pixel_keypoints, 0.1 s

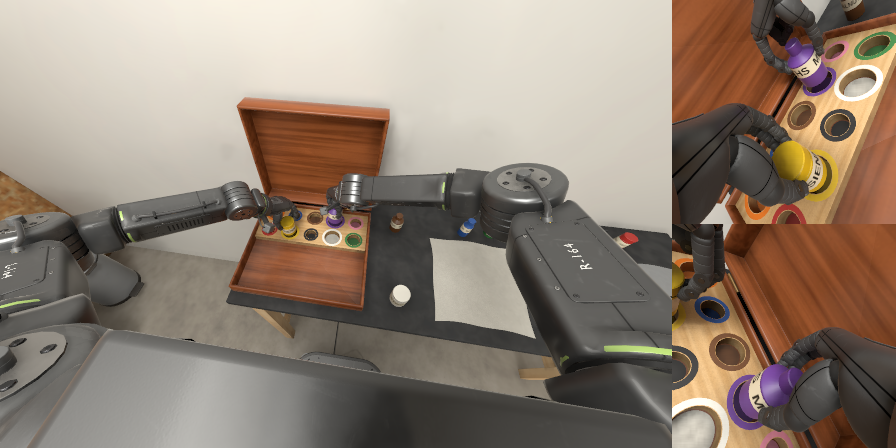R -3 -45 707, 0 57 82, -37 -76 53, 39, tips 13 11 105, 19 63 105, 6 63 105, -9 36 47, -18 35 43. L -150 -7 685, 0 57 82, -62 65 -45, 36, tips 13 -14 105, 20 -62 105, 5 -62 105, -8 -36 47, -18 -35 43. Base. Head 8 55. Camera 1479, 0 -57 -82

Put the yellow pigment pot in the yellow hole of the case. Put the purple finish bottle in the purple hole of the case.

R498438506501486511496471499t501519497i499490498m500492498r500499499l500500500 L442457503446502507456490498t501483497i499509498m500508498r500501501l500500500 B500500500
